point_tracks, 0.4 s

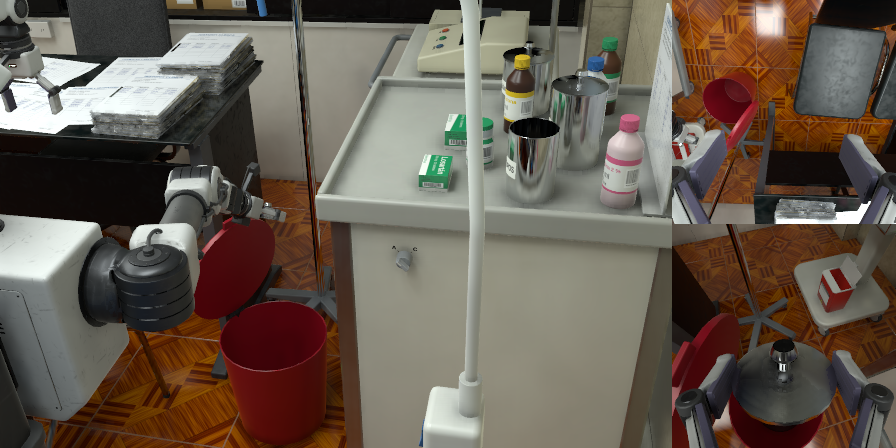R -176 -27 1952, 41 15 90, 88 20 -44, 82. L -628 -234 1593, 6 85 53, -97 -8 23, 96. Camera 1740, -6 -84 -53
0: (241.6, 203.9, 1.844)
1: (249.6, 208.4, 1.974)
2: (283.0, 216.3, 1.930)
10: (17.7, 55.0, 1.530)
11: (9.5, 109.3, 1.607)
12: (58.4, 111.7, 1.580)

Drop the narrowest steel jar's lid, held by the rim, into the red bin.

0: (243.7, 218.1, 1.866)
1: (253.5, 222.1, 1.993)
2: (282.5, 229.2, 1.954)
10: (23.5, 74.2, 1.551)
11: (15.1, 126.8, 1.628)
12: (63.5, 129.5, 1.602)
